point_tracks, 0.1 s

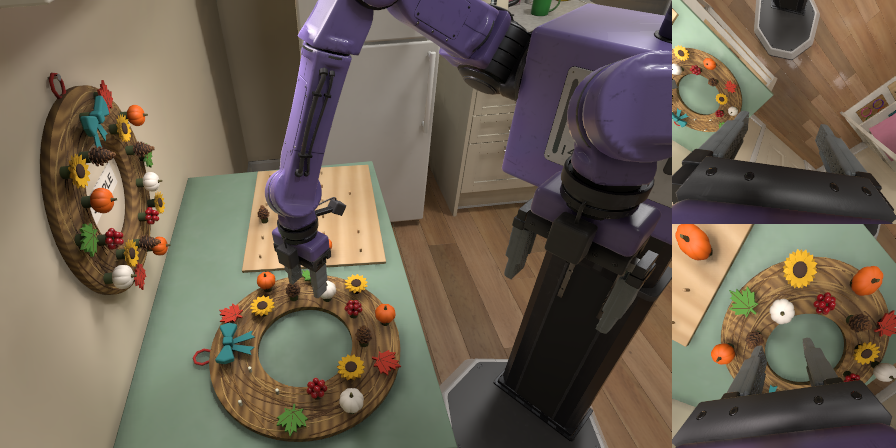R -55 111 856, 7 78 63, 78 35 -52, 52. L 242 70 486, 4 76 64, 67 45 -59, 94. Base. Camera 738, -5 -77 -64
0: (298.6, 233.1, 0.781)
1: (292.3, 273.5, 0.875)
2: (320.8, 289.2, 0.837)
10: (595.5, 199.1, 0.409)
11: (613.9, 318.6, 0.452)
12: (511.5, 261.4, 0.519)
base: (0.000, 0.000, 0.000)

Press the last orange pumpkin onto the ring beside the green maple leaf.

0: (304.6, 210.8, 0.832)
1: (300.1, 248.9, 0.931)
2: (322.0, 266.9, 0.886)
10: (595.4, 199.2, 0.409)
11: (613.8, 318.7, 0.452)
12: (511.4, 261.6, 0.519)
